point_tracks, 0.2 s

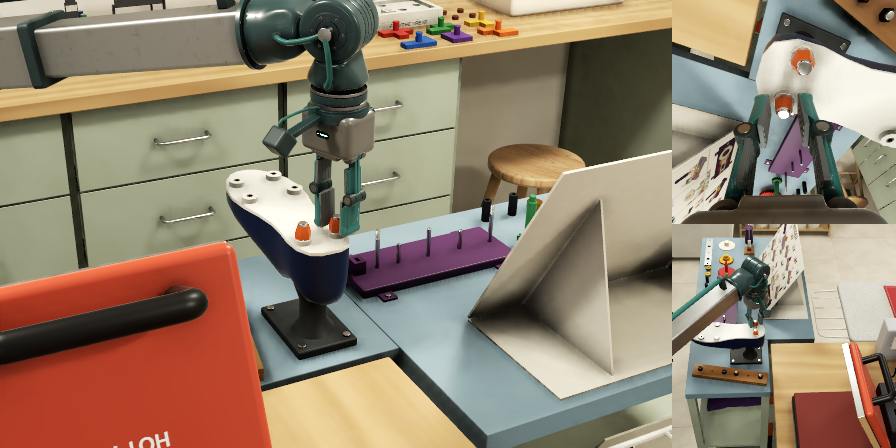R 1 -8 1151, -1 90 44, -75 -30 59, 26. Base. Camera 667, 1 -90 -44
0: (337.4, 119.0, 1.099)
1: (350.9, 221.5, 1.138)
2: (321.5, 210.1, 1.165)
base: (0.000, 0.000, 0.000)

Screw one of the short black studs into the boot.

0: (337.4, 115.6, 1.097)
1: (351.7, 218.0, 1.137)
2: (320.8, 207.4, 1.162)
